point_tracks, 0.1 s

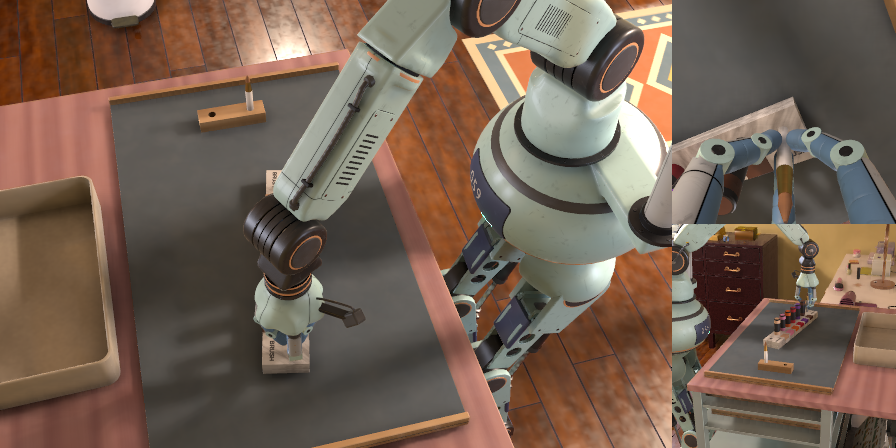R -61 164 1142, -1 61 79, -78 50 -39, 7, tips 0 -11 146, 9 5 147, -11 6 146. Base. Camera 1073, 2 -61 -79
0: (288.2, 293.3, 1.047)
1: (299.0, 334.3, 1.147)
2: (283.7, 344.8, 1.137)
3: (0.000, -0.011, 0.146)
4: (0.009, 0.005, 0.147)
5: (-0.011, 0.006, 0.146)
base: (0.000, 0.000, 0.000)

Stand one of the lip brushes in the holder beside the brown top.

0: (288.2, 293.4, 1.047)
1: (297.0, 335.6, 1.146)
2: (285.6, 343.5, 1.138)
3: (0.000, -0.005, 0.144)
4: (0.002, 0.001, 0.143)
5: (-0.004, 0.002, 0.143)
